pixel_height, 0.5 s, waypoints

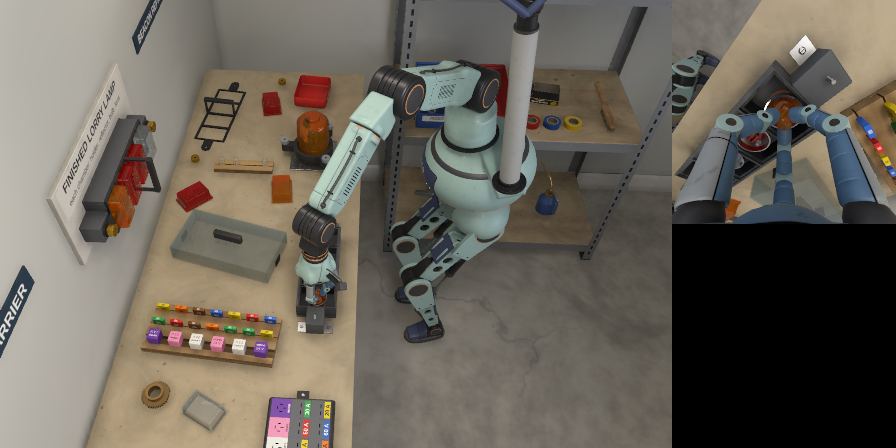R -46 1264 870, 0 100 -1, -98 -1 -22, 12, tips 0 -13 145, 13 7 146, -12 7 146. Base. Camera 1323, 0 76 65, 100 0 0

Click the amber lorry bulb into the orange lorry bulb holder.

R316296039500500500497t500519489i474485482m526485482 B500500500
